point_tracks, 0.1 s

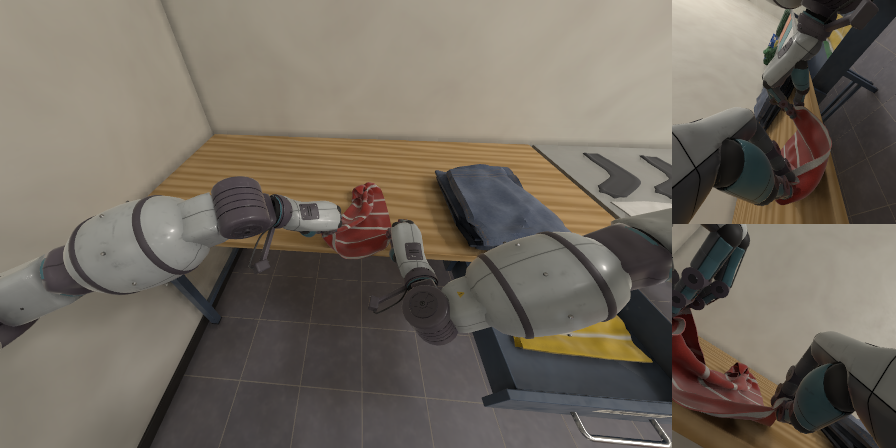R 160 37 623, 3 -5 100, 3 -100 -5, 0, tips 19 53 153, 32 63 155, 7 62 153. L -31 13 589, 4 21 98, -97 25 -1, 0, tips 19 -52 154, 29 -64 155, 5 -64 155. Base. Head 5 45. Camera 1328, 0 -71 -71
0: (404.6, 242.5, 0.503)
1: (392.4, 240.0, 0.623)
2: (392.7, 232.9, 0.622)
3: (0.019, 0.053, 0.153)
4: (0.032, 0.063, 0.155)
5: (0.007, 0.062, 0.153)
10: (317.5, 217.1, 0.472)
11: (319.4, 229.0, 0.589)
12: (326.7, 227.1, 0.589)
13: (0.019, -0.052, 0.154)
14: (0.029, -0.064, 0.155)
15: (0.005, -0.064, 0.155)
base: (0.000, 0.000, 0.000)
head: (0.087, 0.785)

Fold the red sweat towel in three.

0: (404.9, 240.4, 0.501)
1: (392.6, 238.9, 0.621)
2: (392.9, 231.7, 0.620)
3: (0.025, 0.083, 0.140)
4: (0.028, 0.041, 0.145)
5: (0.007, 0.055, 0.150)
10: (317.0, 215.3, 0.471)
11: (319.4, 228.4, 0.588)
12: (326.8, 226.4, 0.588)
13: (0.025, -0.084, 0.140)
14: (0.029, -0.043, 0.146)
15: (0.006, -0.054, 0.150)
